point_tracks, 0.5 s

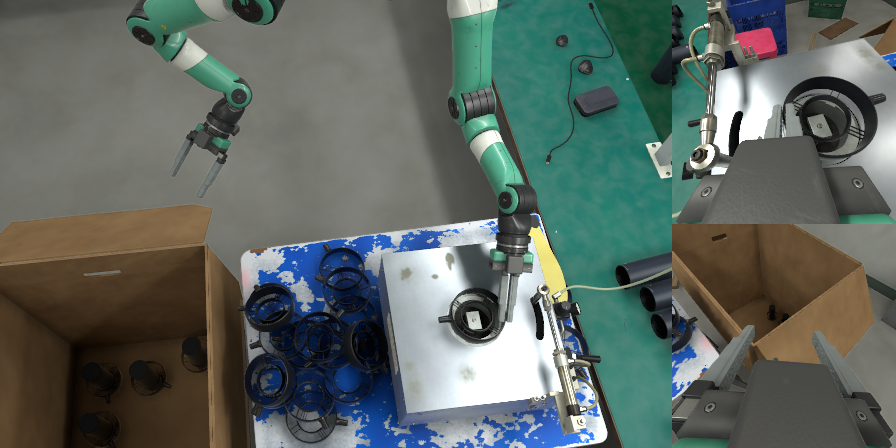R -351 -99 1523, -52 82 24, -77 -57 28, 80. L 353 191 1342, -6 99 15, -100 -6 3, 5. Base. Camera 2257, 0 -44 -90
0: (210.7, 137.8, 1.495)
1: (201.7, 192.8, 1.510)
2: (171.7, 169.3, 1.537)
10: (510.0, 258.4, 1.324)
11: (498.4, 314.3, 1.342)
12: (510.2, 315.1, 1.342)
base: (0.000, 0.000, 0.000)

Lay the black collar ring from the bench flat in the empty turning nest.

0: (210.6, 137.8, 1.494)
1: (201.6, 192.8, 1.510)
2: (171.6, 169.3, 1.537)
10: (508.7, 262.3, 1.342)
11: (497.2, 317.3, 1.361)
12: (506.8, 318.1, 1.360)
